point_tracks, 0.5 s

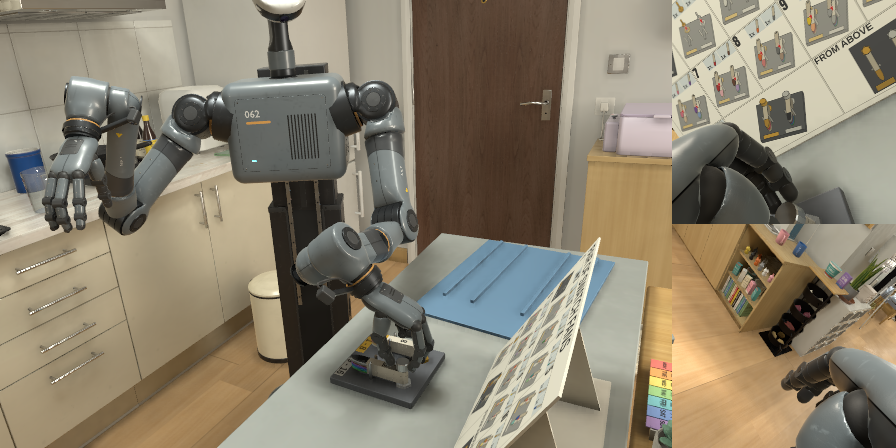R -449 -22 950, 8 94 35, -9 35 -93, 96, tips 17 -13 122, 29 106 123, 6 107 125, -18 107 121. L 112 231 885, 8 94 34, -95 -3 30, 21, tips 17 -28 124, 25 -66 125, 6 -66 125, -13 -41 67. Base. Camera 596, -7 -94 -34
0: (73.5, 146.1, 0.908)
1: (105.9, 200.9, 1.004)
2: (72.5, 221.8, 0.896)
3: (0.017, -0.013, 0.122)
4: (0.029, 0.106, 0.123)
5: (0.006, 0.107, 0.125)
6: (-0.018, 0.107, 0.121)
10: (397.9, 295.9, 0.845)
11: (388.6, 357.2, 0.892)
12: (412.5, 359.8, 0.879)
13: (0.017, -0.028, 0.124)
14: (0.025, -0.066, 0.125)
15: (0.006, -0.066, 0.125)
16: (-0.013, -0.041, 0.067)
base: (0.000, 0.000, 0.000)

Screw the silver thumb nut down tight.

0: (73.6, 146.1, 0.908)
1: (106.0, 200.8, 1.004)
2: (72.5, 221.8, 0.896)
10: (397.2, 296.2, 0.845)
11: (394.2, 357.2, 0.891)
12: (405.2, 360.3, 0.880)
13: (0.020, -0.056, 0.113)
14: (0.024, -0.051, 0.120)
15: (0.006, -0.051, 0.119)
16: (-0.013, -0.041, 0.064)
